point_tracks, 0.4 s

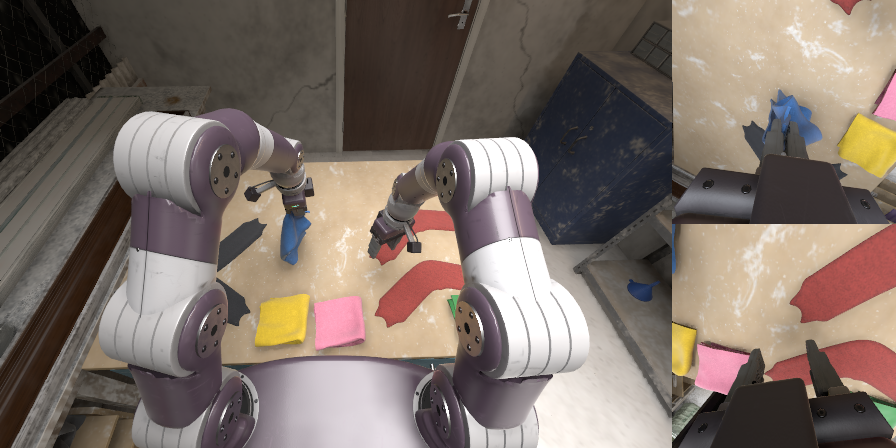R 126 66 783, -14 62 77, 86 -32 41, 55. L -97 -39 745, 1 40 92, 18 90 -40, 8. Base. Head 0 52. Camera 1599, 0 -62 -79
0: (394.5, 219.6, 0.690)
1: (370.0, 252.1, 0.768)
2: (391.8, 242.4, 0.798)
10: (290.7, 183.3, 0.635)
11: (298.3, 212.5, 0.739)
12: (296.9, 203.0, 0.750)
base: (0.000, 0.000, 0.000)
head: (-0.001, 0.906)

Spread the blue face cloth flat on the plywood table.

0: (394.4, 219.6, 0.690)
1: (370.1, 252.1, 0.768)
2: (391.9, 242.4, 0.798)
10: (281.9, 161.8, 0.600)
11: (295.0, 188.9, 0.712)
12: (291.9, 179.0, 0.720)
